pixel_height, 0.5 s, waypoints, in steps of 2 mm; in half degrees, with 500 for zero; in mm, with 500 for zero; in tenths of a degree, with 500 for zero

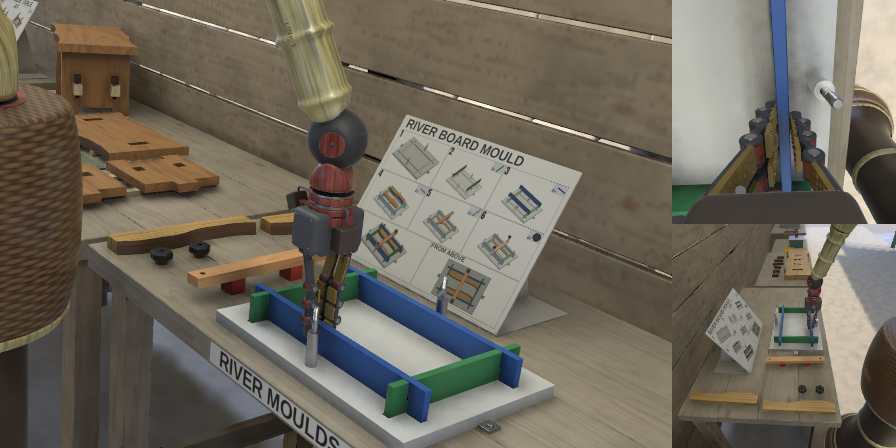R 32 565 1206, 0 100 1, -78 0 -63, 12. Base. Camera 1464, 3 32 95, 99 -10 0

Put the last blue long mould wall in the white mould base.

R316323449500500500511 B500500500
